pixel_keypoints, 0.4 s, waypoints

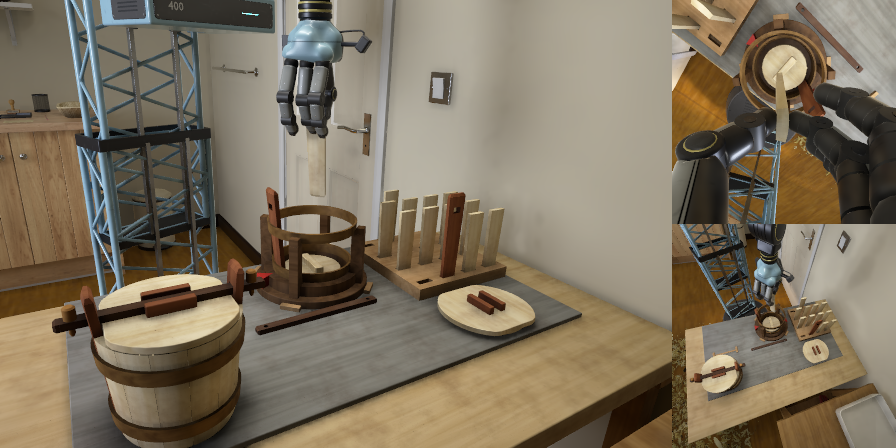R -38 -195 888, -1 93 36, -39 33 -86, 7, tips 0 -18 176, 30 37 178, 0 12 177, -30 36 178. Base. Camera 471, 3 -94 -34

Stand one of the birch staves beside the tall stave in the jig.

R457260456462362454455365462t500508497i500500501m500489495r500501500 B500500500
